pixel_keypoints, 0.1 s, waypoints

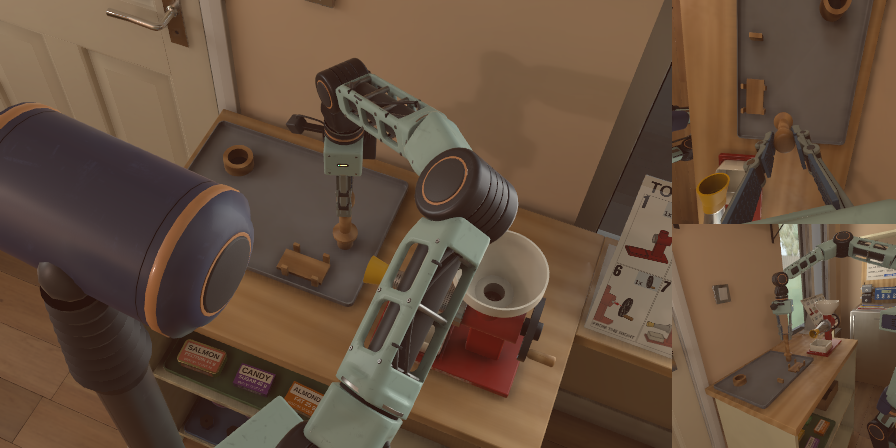R 15 -46 1480, 1 56 83, 6 -83 56, 30. Base. Camera 1346, 0 -56 -83

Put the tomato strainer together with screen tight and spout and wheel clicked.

R511371462510447470511433459 B500500500
